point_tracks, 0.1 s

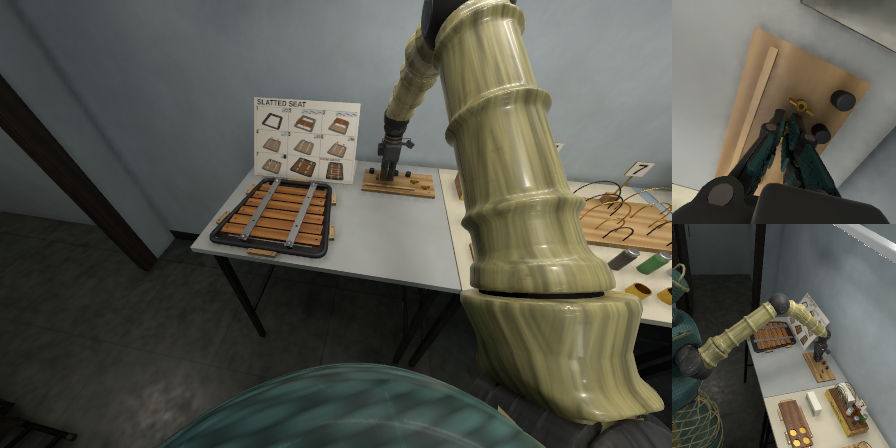R 204 -194 980, 1 71 71, 7 -71 70, 8. Base. Head -18 45. Camera 593, 0 -71 -71
0: (390.7, 146.7, 0.895)
1: (386.3, 176.4, 0.971)
2: (385.8, 172.5, 0.990)
base: (0.000, 0.000, 0.000)
head: (-0.316, 0.785)

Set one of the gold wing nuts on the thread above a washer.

0: (391.7, 141.8, 0.881)
1: (387.1, 171.8, 0.959)
2: (386.7, 169.0, 0.973)
head: (-0.314, 0.785)
